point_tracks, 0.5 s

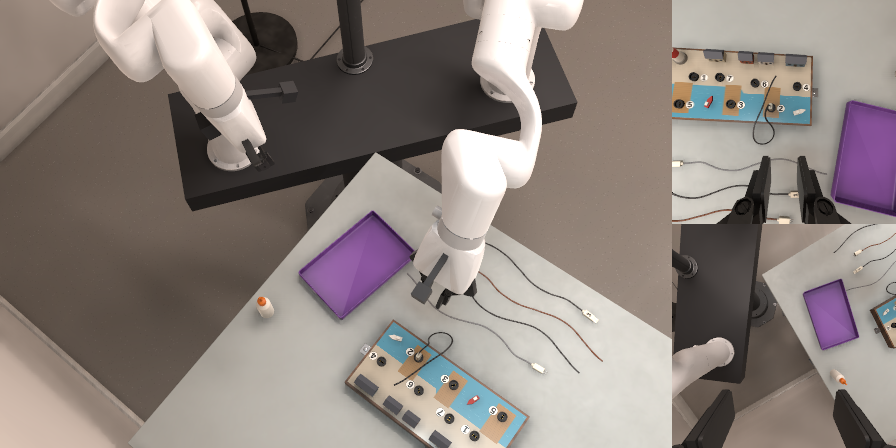R -138 -141 1313, 27 36 89, 36 82 -44, 89. L 174 115 1334, -16 67 72, -81 -51 29, 26. Camera 1419, -9 -42 -90
0: (226.5, 105.2, 1.206)
1: (244.4, 115.9, 1.337)
2: (264.2, 165.5, 1.289)
10: (454.1, 244.0, 1.247)
11: (423.9, 282.2, 1.341)
12: (446.4, 296.2, 1.327)

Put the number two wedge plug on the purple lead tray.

0: (226.5, 105.2, 1.206)
1: (244.4, 115.8, 1.337)
2: (264.2, 165.4, 1.289)
10: (452.8, 275.1, 1.268)
11: (421.6, 312.5, 1.357)
12: (443.1, 327.5, 1.343)
